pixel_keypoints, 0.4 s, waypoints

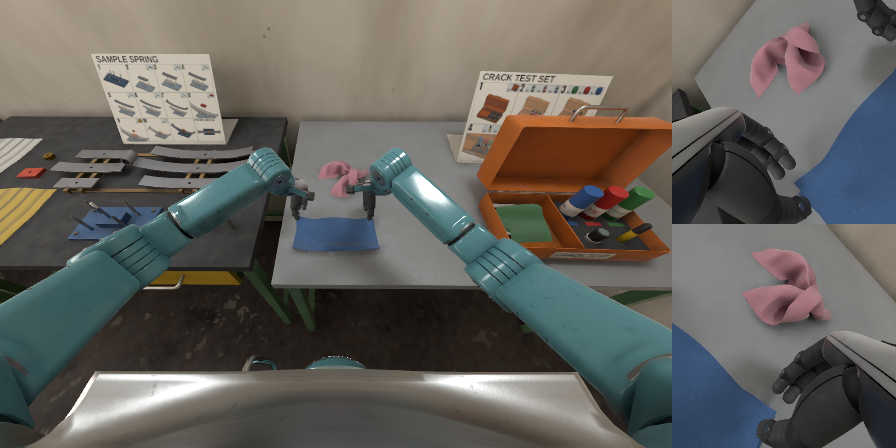R 100 -38 683, 0 76 65, 0 -65 76, 29, tips 15 25 124, 21 69 125, 4 69 125. L -108 -39 667, -3 72 70, -19 68 -71, 30, tips 15 -24 124, 21 -69 125, 4 -69 125. Base. Head 0 54. Camera 1398, 0 -58 -81

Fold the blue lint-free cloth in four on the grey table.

R537432443532494456531474464t500499500i500500500m500500500 L460435476456494483468477486t500500500i500500500m500499500 B500500500
